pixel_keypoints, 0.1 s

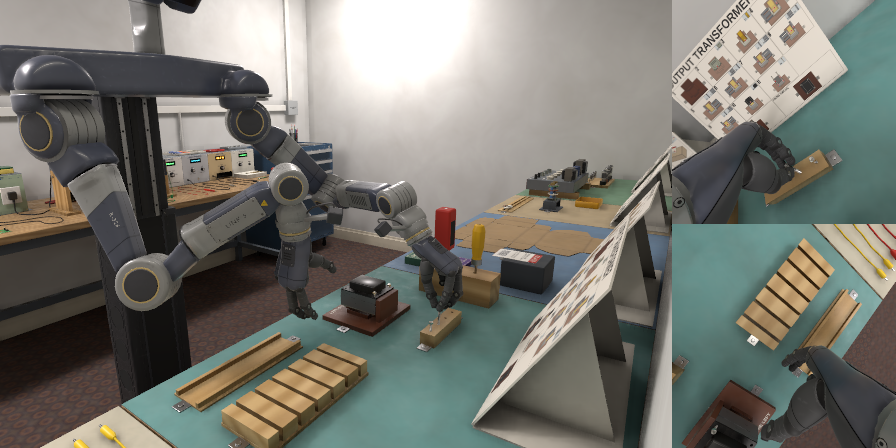R -31 135 893, 44 54 72, -42 83 -36, 88, tips 15 -5 124, 24 98 125, 6 99 126, -10 41 66, -21 39 59. L 216 167 930, 2 97 26, -79 -14 59, 1, tips 15 -39 124, 24 -53 126, 6 -56 126, -10 -41 63, -21 -39 58. Base. Camera 479, -2 -97 -25

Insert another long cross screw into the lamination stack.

R454556500496561501471636499t500499500i500500500m500500500r500500500l501500500 L602510491597590489603593493t500497499i500502500m500502499r500500499l501500499 B500500500
